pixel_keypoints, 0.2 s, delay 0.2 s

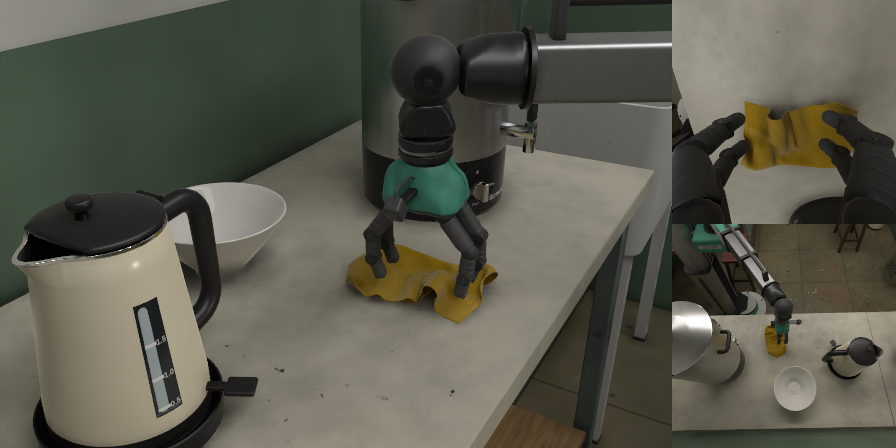R 107 54 857, 6 86 50, -88 -19 43, 86, tips 18 -51 147, 18 51 147, -18 50 147, -18 -51 147. Camera 479, -3 -90 -44

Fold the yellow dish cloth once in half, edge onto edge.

R588418523612581484539552485t500503500i500491500m500491500r500508500
